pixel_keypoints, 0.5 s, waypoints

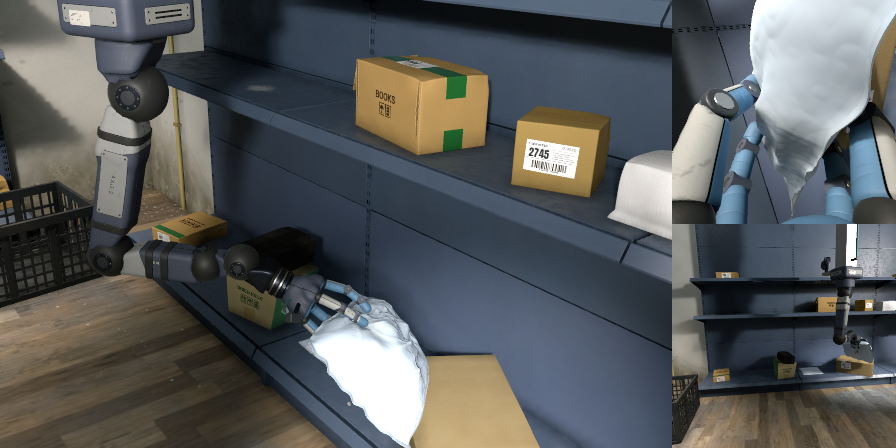R 34 196 1433, 87 48 6, -23 30 93, 72, tips 0 -34 155, 37 25 151, 10 54 154, -37 -2 154. Base. Camera 1217, 1 -93 -38

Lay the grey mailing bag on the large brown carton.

R464603500521639505511649495t500526492i481485498m490479499r518502496 B501480515
